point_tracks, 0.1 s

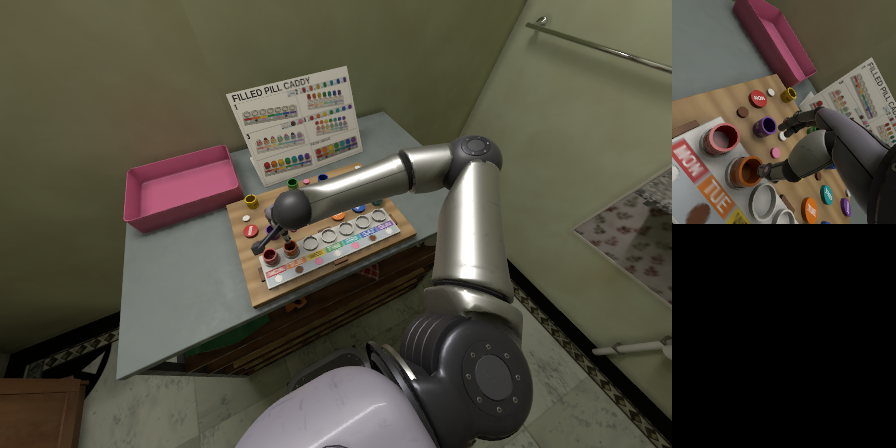R -141 18 576, 0 57 82, -59 -66 46, 53, tips 12 6 105, 20 72 106, 5 72 106, -8 34 53. Base. Head -26 55. Camera 591, 0 -57 -82
0: (268.9, 199.3, 0.478)
1: (287.0, 240.1, 0.559)
2: (273.5, 220.7, 0.593)
3: (0.012, 0.006, 0.105)
4: (0.020, 0.072, 0.106)
5: (0.005, 0.072, 0.106)
6: (-0.008, 0.034, 0.053)
base: (0.000, 0.000, 0.000)
head: (-0.456, 0.960)

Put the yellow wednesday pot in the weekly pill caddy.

0: (252.1, 178.2, 0.498)
1: (271.2, 221.1, 0.579)
2: (260.3, 202.4, 0.615)
5: (0.005, 0.073, 0.105)
6: (-0.008, 0.034, 0.055)
